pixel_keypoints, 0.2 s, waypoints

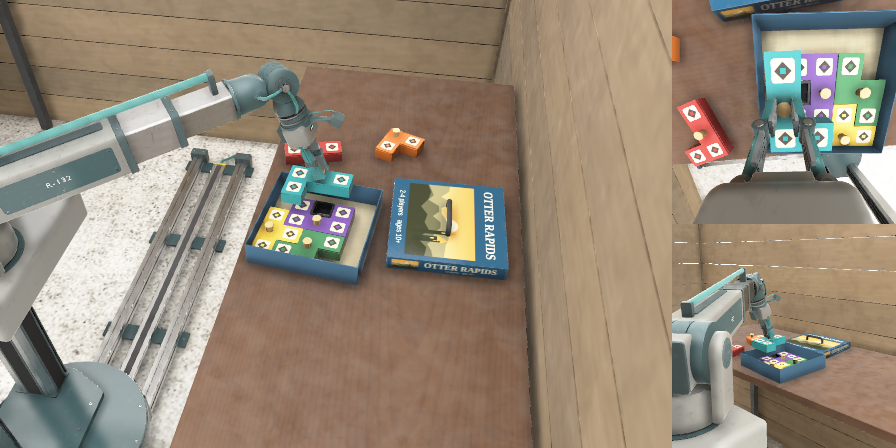R -36 -122 1445, 35 72 60, -24 69 -68, 18. Camera 1072, 1 -70 -71

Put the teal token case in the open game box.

R450346522472406516470414525
